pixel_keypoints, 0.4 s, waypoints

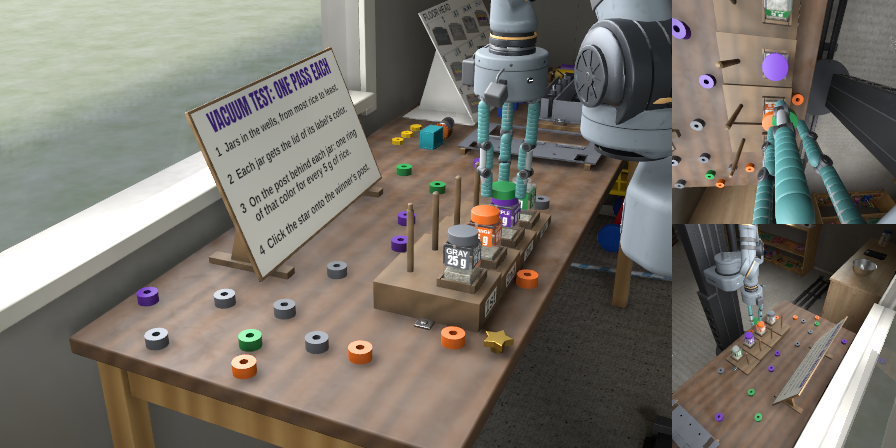R 250 -59 1162, 3 91 41, 95 -16 28, 40. Base. Camera 590, -4 -91 -42

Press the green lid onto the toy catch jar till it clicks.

R682307578663419577691413574
